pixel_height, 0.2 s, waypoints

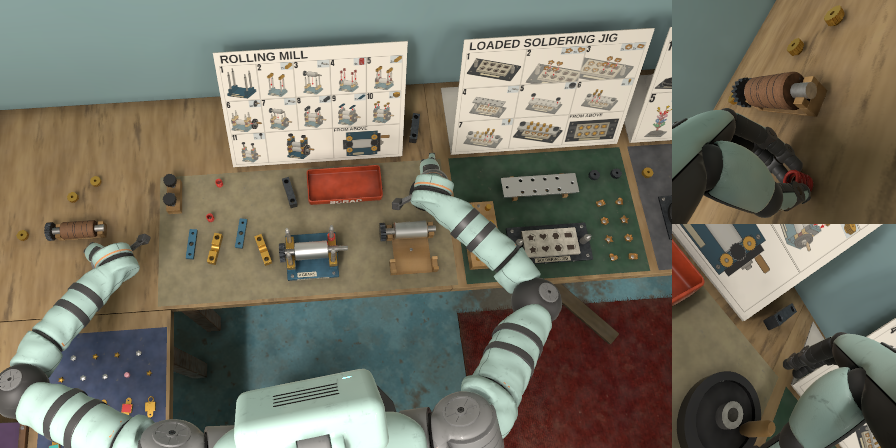R 225 1291 542, 21 98 0, 2 0 100, 81, tips 13 -10 103, 18 88 105, 3 89 105. L -516 1342 366, 0 100 0, 90 0 -44, 10, tips 13 -29 105, 20 -51 105, 5 -52 106. Base. Camera 1364, 0 95 32, 100 -1 0

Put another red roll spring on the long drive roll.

R429182072t500499500i500502499m500500500 L108257048500500500490t500491498i499503499m500506498 B499500500
